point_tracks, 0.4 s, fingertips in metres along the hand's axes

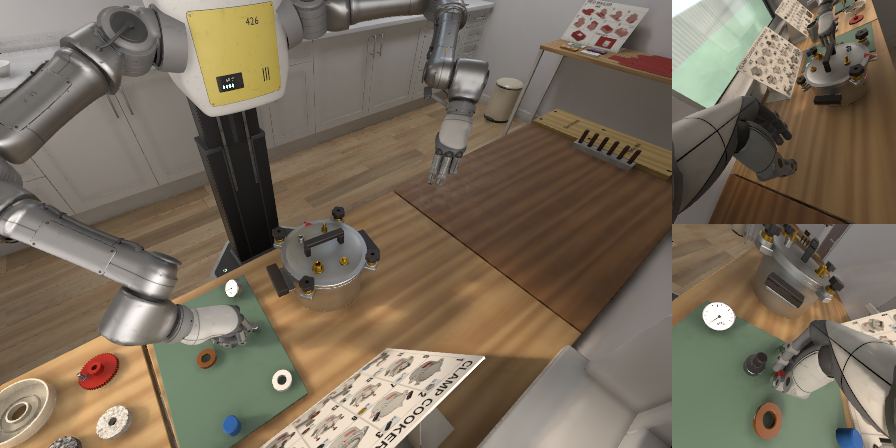R -233 251 682, -2 70 71, 92 -27 30, 8, tips 16 36 135, 26 59 136, 7 62 135, -11 43 72. L 259 -128 799, -2 71 71, 30 -67 68, 32, tips 15 -27 135, 26 -74 136, 7 -75 136, -11 -43 71. Base. Camera 703, 2 -71 -71
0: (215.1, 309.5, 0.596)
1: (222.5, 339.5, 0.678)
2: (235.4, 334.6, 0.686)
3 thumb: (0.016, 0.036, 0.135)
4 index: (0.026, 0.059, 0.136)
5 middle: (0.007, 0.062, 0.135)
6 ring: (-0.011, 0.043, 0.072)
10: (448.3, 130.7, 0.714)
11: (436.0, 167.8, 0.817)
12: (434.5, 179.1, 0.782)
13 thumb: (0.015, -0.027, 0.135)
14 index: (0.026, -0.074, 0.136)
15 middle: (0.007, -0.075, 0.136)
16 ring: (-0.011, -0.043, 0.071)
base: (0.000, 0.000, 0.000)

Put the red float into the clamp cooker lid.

0: (213.7, 301.4, 0.581)
1: (223.4, 332.4, 0.663)
2: (232.8, 328.9, 0.669)
3 thumb: (0.017, 0.048, 0.132)
4 index: (0.025, 0.057, 0.134)
5 middle: (0.007, 0.056, 0.134)
6 ring: (-0.011, 0.043, 0.068)
10: (448.3, 130.6, 0.714)
11: (436.0, 167.8, 0.817)
12: (434.5, 179.1, 0.782)
13 thumb: (0.014, -0.027, 0.134)
15 middle: (0.007, -0.075, 0.135)
